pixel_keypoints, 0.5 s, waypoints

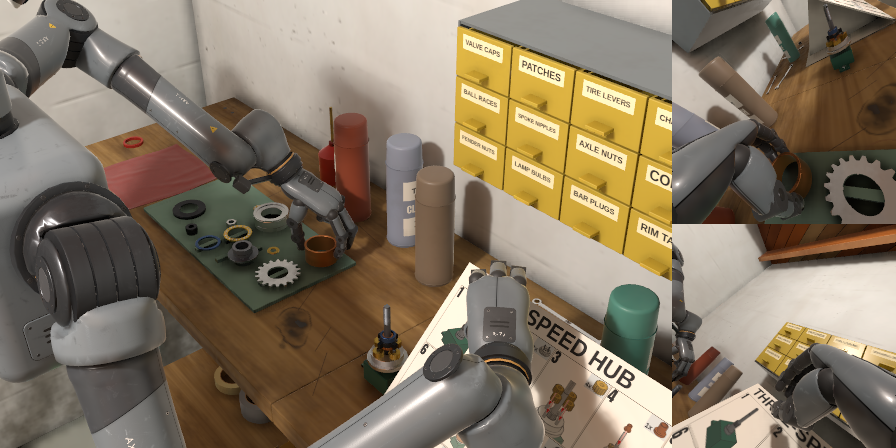R 182 94 1033, 19 2 98, 4 -100 1, 12, tips 17 32 124, 25 61 124, 6 61 124, -14 61 121. L -25 37 1491, 6 83 55, -95 -12 29, 51, tips 17 -11 123, 27 -80 124, 6 -79 125, -13 -40 60. Base. Camera 1780, -5 -84 -54

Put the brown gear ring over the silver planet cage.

R648627500t500500500i500500500m500499500r500500500 L480404471469494471501499474t501486499i500506499m500507498r500498497 B500500500
